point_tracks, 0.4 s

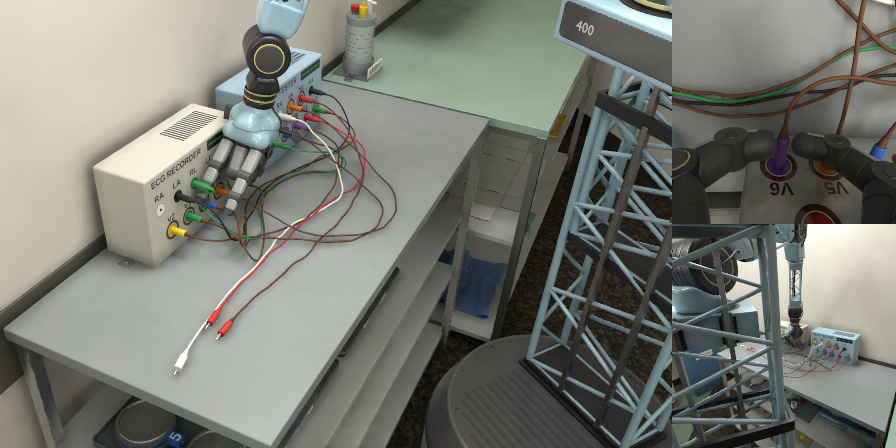R -181 -81 1392, -20 83 52, -35 43 -83, 12, tips 0 -19 158, 30 125 157, 0 17 160, -30 126 155. Base. Camera 790, 4 -82 -57
0: (253.3, 128.7, 1.330)
1: (248.6, 179.7, 1.406)
2: (241.3, 185.8, 1.379)
3: (0.000, -0.019, 0.158)
4: (0.030, 0.125, 0.157)
5: (0.000, 0.017, 0.160)
6: (-0.030, 0.126, 0.155)
base: (0.000, 0.000, 0.000)

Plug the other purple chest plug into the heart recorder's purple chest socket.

0: (258.1, 131.7, 1.329)
1: (250.1, 180.7, 1.408)
2: (242.2, 187.6, 1.378)
3: (0.000, -0.021, 0.158)
4: (0.030, 0.124, 0.157)
5: (0.000, 0.019, 0.160)
6: (-0.030, 0.123, 0.159)
